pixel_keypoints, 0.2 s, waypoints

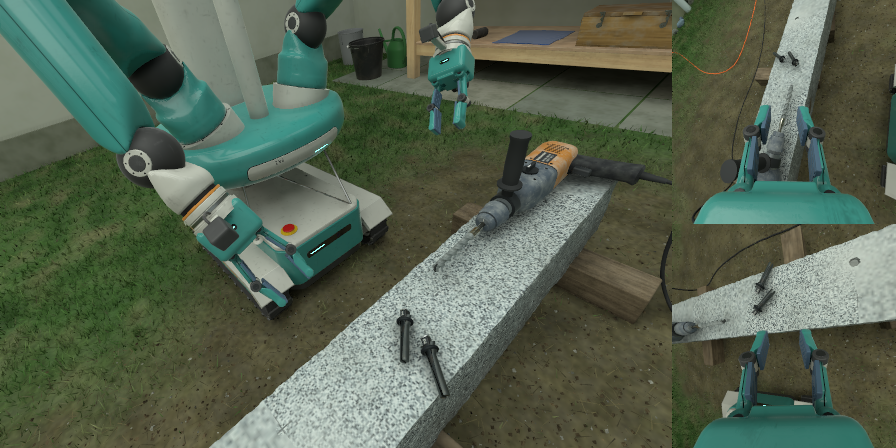R -64 81 462, 67 69 28, -68 72 -15, 40. L 202 -186 601, -13 97 -20, -71 5 71, 34. Camera 762, -15 -78 -61

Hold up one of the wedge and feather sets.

R414503491489574493457619494 L617266470599361478626351473
